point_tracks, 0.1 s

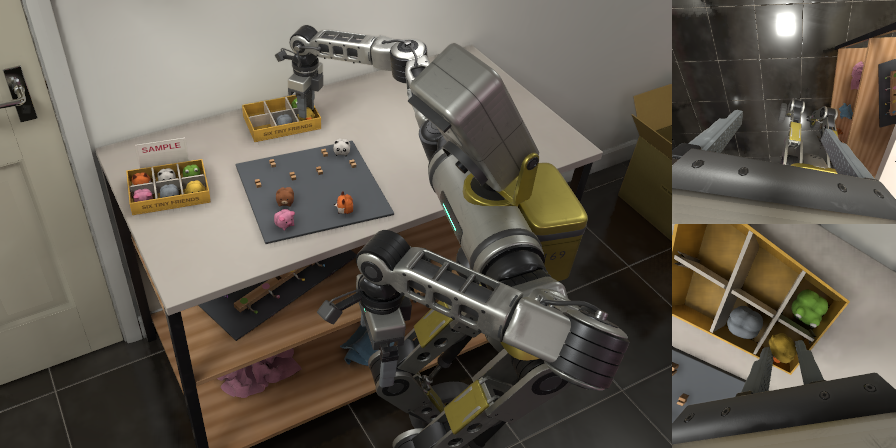R -80 -310 2019, -1 72 70, 43 -62 65, 33. L 64 197 1184, -1 72 69, -21 -68 70, 110. Base. Camera 2028, 1 -72 -69
0: (304.5, 70.0, 1.936)
1: (300.8, 113.4, 2.002)
2: (309.7, 103.1, 2.037)
10: (379.7, 298.0, 1.101)
11: (365.8, 315.9, 1.230)
12: (386.4, 381.3, 1.138)
base: (0.000, 0.000, 0.000)

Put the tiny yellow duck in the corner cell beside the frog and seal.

0: (304.6, 73.3, 1.943)
1: (300.9, 116.4, 2.009)
2: (309.7, 106.2, 2.043)
